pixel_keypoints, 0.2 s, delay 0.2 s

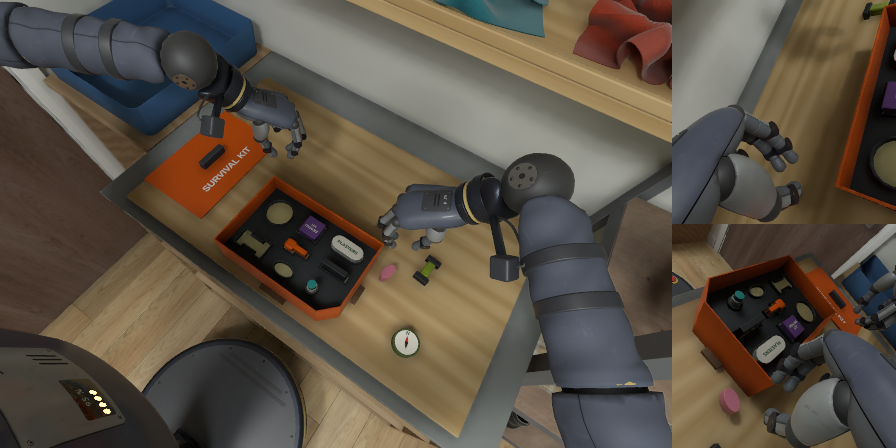R 116 30 559, -5 45 89, -96 -26 8, 24, tips 15 27 124, 24 67 125, 6 66 125, -10 40 66, -22 39 60. L -105 -141 642, -4 45 89, -98 16 -13, 16, tips 14 -31 124, 24 -62 125, 6 -62 126, -10 -40 66, -21 -39 59. Base. Camera 642, 4 -46 -89

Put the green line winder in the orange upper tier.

R618485527603544518582526526t500501500i500500500m500500500r500500500l500500500 L437317500435392499455387500t500500500m500500500r500500500l500500500 B500500500
